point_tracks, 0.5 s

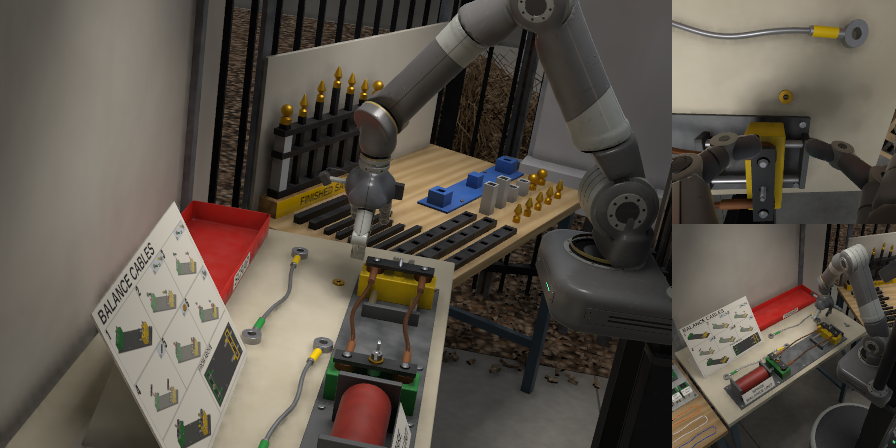R 50 47 2088, -13 89 44, 17 -42 89, 48, tips 0 -37 158, 30 124 157, 0 34 161, -30 125 157. Camera 1751, 13 -92 -38
0: (368.7, 192.3, 2.036)
1: (357.6, 253.8, 2.058)
2: (362.5, 239.0, 2.119)
3: (0.000, -0.037, 0.158)
4: (0.030, 0.124, 0.157)
5: (0.000, 0.034, 0.161)
6: (-0.030, 0.125, 0.157)

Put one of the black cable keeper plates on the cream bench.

0: (408.8, 188.0, 2.002)
1: (397.5, 251.2, 2.019)
2: (401.1, 237.3, 2.082)
6: (-0.030, 0.124, 0.157)
